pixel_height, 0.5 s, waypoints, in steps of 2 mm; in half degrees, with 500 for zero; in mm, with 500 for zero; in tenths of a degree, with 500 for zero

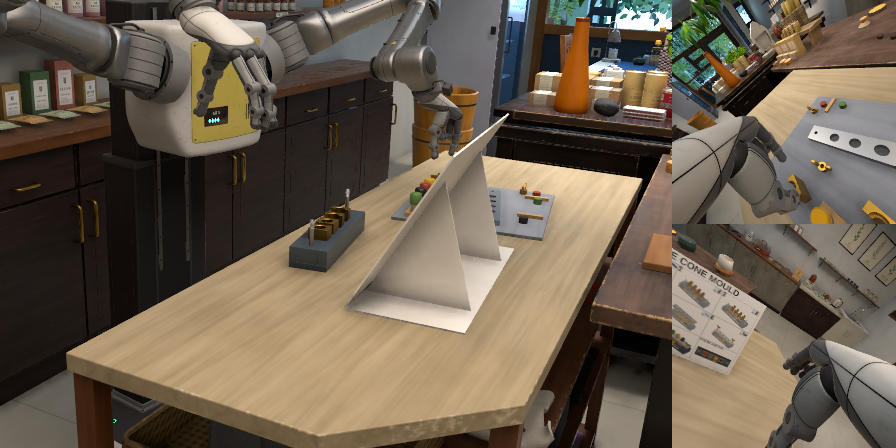R -135 192 1084, 0 100 0, 82 0 -58, 104, tips 9 -10 133, 25 112 135, 6 113 135, -11 113 131. L 271 381 1762, 0 100 -1, -70 0 -72, 27, tips 14 -21 134, 16 -81 136, 7 -47 80, -11 -43 71. Base. Camera 1337, 1 31 95, 100 -4 0

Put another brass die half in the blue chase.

R235113572500500500500t500500500i500500500m500500500r500500500 L437161464501499501501t500500500i500500500m500500500r500500499 B500500500
